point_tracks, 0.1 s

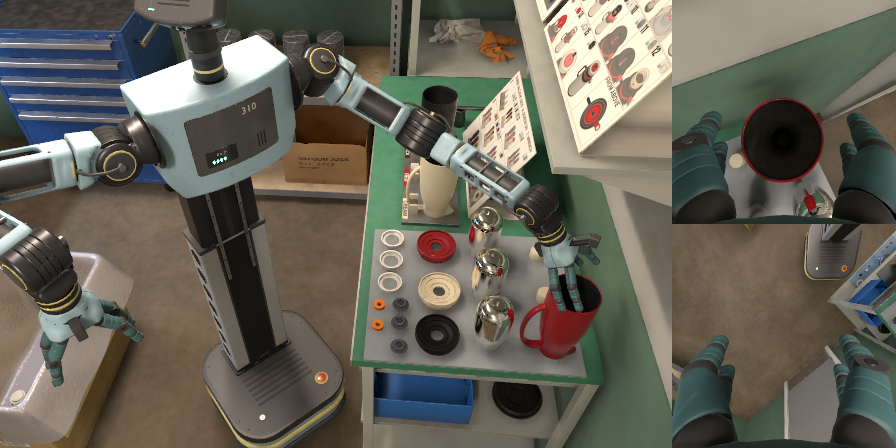R -390 200 923, 4 69 72, 81 -45 38, 112, tips 19 -66 131, 19 66 131, -19 66 131, -19 -66 131. L 531 130 1249, 55 76 35, -51 64 -58, 112, tips 18 72 128, 19 -72 128, -19 -72 128, -19 72 127. Base. Camera 1284, -4 -69 -72
0: (64.4, 303.7, 0.836)
1: (52.2, 369.5, 0.898)
2: (131.6, 326.3, 0.948)
3: (0.019, -0.066, 0.131)
4: (0.019, 0.066, 0.131)
5: (-0.019, 0.066, 0.131)
6: (-0.019, -0.066, 0.131)
10: (555.3, 241.8, 1.207)
11: (570.1, 304.5, 1.211)
12: (585.9, 262.3, 1.287)
13: (0.018, 0.072, 0.128)
14: (0.019, -0.072, 0.128)
15: (-0.019, -0.072, 0.128)
16: (-0.019, 0.072, 0.127)
base: (0.000, 0.000, 0.000)

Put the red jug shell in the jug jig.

0: (64.2, 303.4, 0.836)
1: (52.0, 369.3, 0.898)
2: (131.5, 326.1, 0.948)
10: (553.6, 246.5, 1.218)
11: (568.9, 308.5, 1.222)
12: (583.6, 266.0, 1.299)
15: (-0.019, -0.072, 0.127)
